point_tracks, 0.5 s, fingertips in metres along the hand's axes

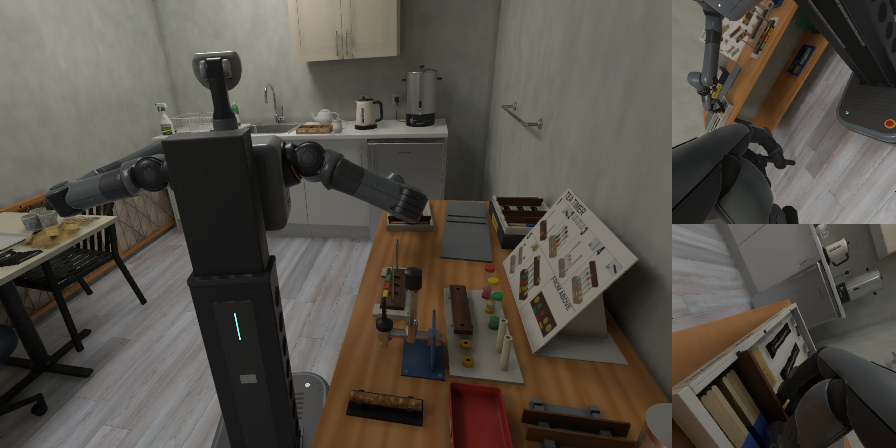R 297 -30 1550, 50 79 36, 6 -45 89, 15, tips 16 31 123, 25 63 125, 6 62 125, -13 40 65. L -535 -88 1475, 2 72 69, -94 -22 25, 25, tips 18 -18 107, 27 -75 109, 6 -44 75, -13 -40 67. Base. Camera 662, -6 -91 -41
0: (394.8, 191.5, 1.507)
1: (408.3, 217.5, 1.535)
2: (407.3, 213.8, 1.566)
3 thumb: (0.016, 0.031, 0.123)
4 index: (0.025, 0.063, 0.125)
5 middle: (0.006, 0.062, 0.125)
6 ring: (-0.013, 0.040, 0.065)
10: (188.2, 175.4, 1.392)
11: (192.1, 199.2, 1.481)
12: (202.0, 201.6, 1.469)
13 thumb: (0.018, -0.018, 0.107)
14 index: (0.027, -0.075, 0.109)
15 middle: (0.006, -0.044, 0.075)
16 ring: (-0.013, -0.040, 0.067)
base: (0.000, 0.000, 0.000)

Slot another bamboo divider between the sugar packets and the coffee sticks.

0: (397.8, 183.2, 1.494)
1: (411.4, 209.6, 1.521)
2: (410.3, 205.9, 1.553)
3 thumb: (0.017, 0.031, 0.124)
6 ring: (-0.013, 0.040, 0.066)
